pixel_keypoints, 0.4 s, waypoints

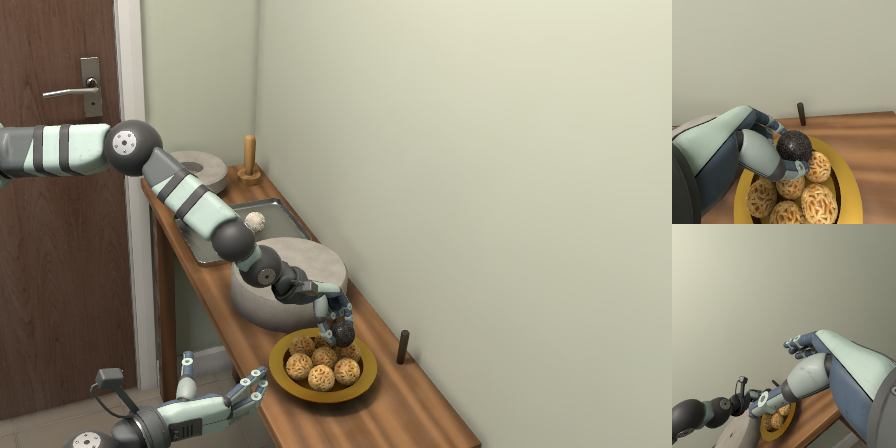R -144 185 981, 22 -54 81, 97 21 -12, 81, tips 13 -10 103, 18 89 104, 3 90 105, -11 90 102. L 9 187 1336, 39 90 19, -56 40 -73, 29, tips 13 -9 104, 13 -64 105, 5 -37 56, -8 -35 50. Base. Camera 974, 9 -85 -52

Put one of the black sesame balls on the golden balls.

R354817500352698500425725500 L477564501498662505508647497t501494499i500505499m500500501r500500500 B500500500
